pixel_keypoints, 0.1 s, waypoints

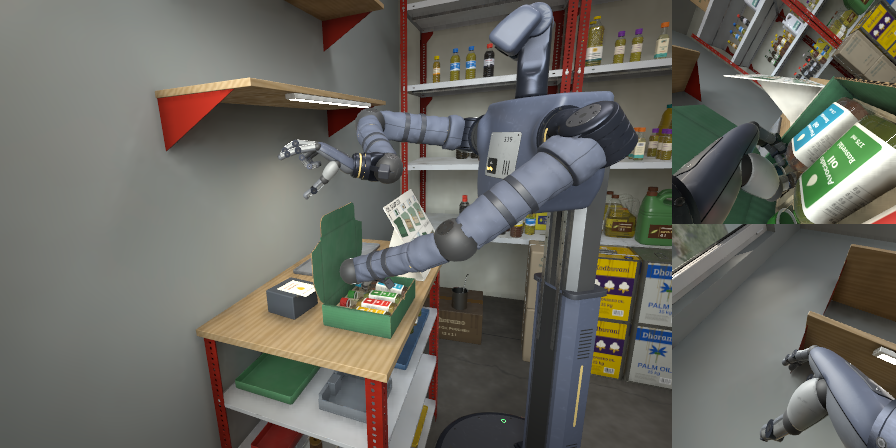R -92 -114 838, -85 52 4, -52 -82 -25, 90, tips 15 -6 124, 23 100 126, 6 99 126, -10 40 66, -21 39 60. L 105 199 1192, 1 69 72, -40 67 -63, 16, tips 15 -30 124, 24 -61 126, 6 -62 125, -10 -43 55, -22 -42 51. Base. Camera 536, -5 -97 -25

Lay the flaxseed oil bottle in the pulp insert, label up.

R503385499471453499448397500t500500500m500500500r500500500l500500500 L532555500530591504531585496t500496499i500502499m500503498r500500500l500500500 B500500500
